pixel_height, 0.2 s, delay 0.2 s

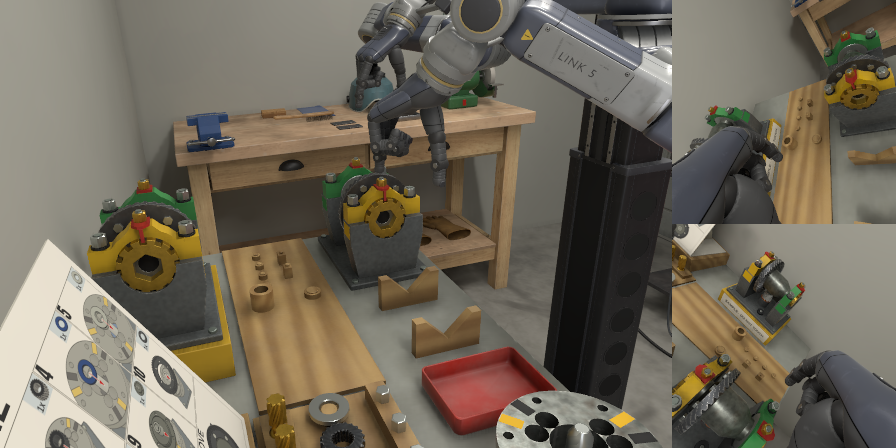R 80 181 1062, -1 100 0, -89 0 -45, 58, tips 15 -3 124, 15 96 126, 7 44 74, -10 40 66, -21 39 59. L 87 216 688, 0 100 0, 73 0 -69, 57, tips 15 3 124, 15 -96 125, 6 -43 74, -10 -40 66, -22 -39 60. Base. Camera 505, -2 39 92, 100 5 0

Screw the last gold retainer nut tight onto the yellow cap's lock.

done
